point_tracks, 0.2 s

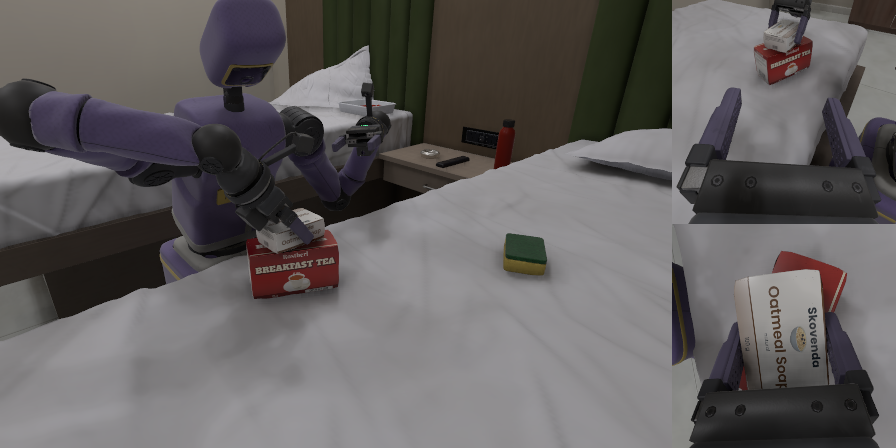R -69 6 648, 47 57 68, 65 31 -70, 60. L 37 -164 868, -36 45 -82, -92 -3 39, 68. Camera 372, -1 -91 -41
0: (243.6, 177.8, 0.566)
1: (276.9, 219.2, 0.676)
2: (306.4, 235.5, 0.620)
10: (369.5, 129.3, 0.966)
11: (333.3, 145.5, 0.885)
12: (372.8, 143.8, 0.851)

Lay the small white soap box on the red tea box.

0: (243.5, 180.0, 0.567)
1: (278.4, 221.9, 0.673)
2: (304.4, 236.4, 0.624)
